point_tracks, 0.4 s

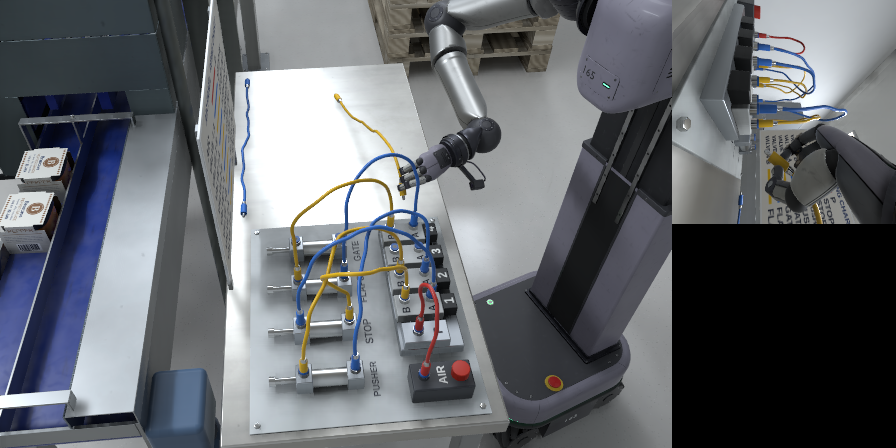R 117 -68 1182, -83 42 35, -30 20 -93, 3, tips 15 28 90, 15 48 91, 6 37 53, -8 36 47. Base. Camera 893, -1 -69 -73
0: (453.2, 158.1, 1.139)
1: (397.7, 186.3, 1.192)
2: (395.3, 188.0, 1.171)
3: (0.015, 0.028, 0.090)
4: (0.015, 0.048, 0.091)
5: (0.006, 0.037, 0.053)
6: (-0.008, 0.036, 0.047)
base: (0.000, 0.000, 0.000)

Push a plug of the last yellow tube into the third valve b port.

0: (470.6, 162.9, 1.129)
1: (410.8, 190.1, 1.165)
2: (411.8, 194.2, 1.147)
3: (0.015, 0.034, 0.088)
4: (0.016, 0.042, 0.088)
6: (-0.008, 0.035, 0.048)
